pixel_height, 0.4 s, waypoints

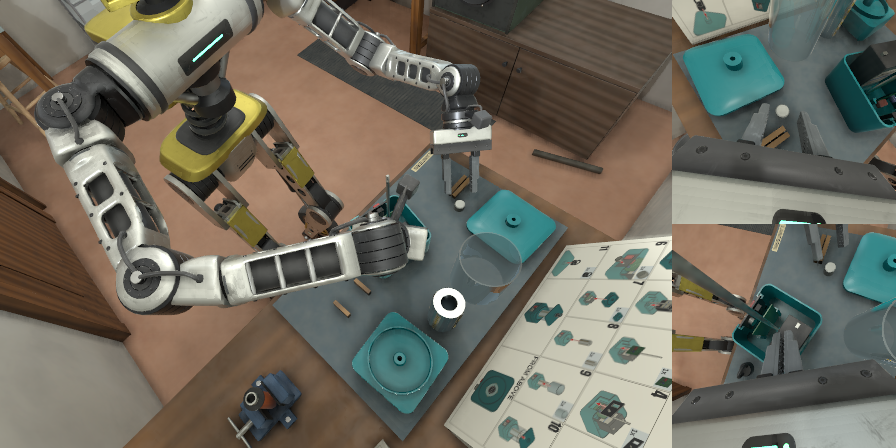R 25 584 291, 13 85 52, 97 0 -25, 4. L 171 649 419, 1 68 -73, -100 0 -1, 40. Base. Camera 707, -12 87 47, 99 14 0

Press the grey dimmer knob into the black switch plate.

R394231123500500500503 L459200031 B500500500
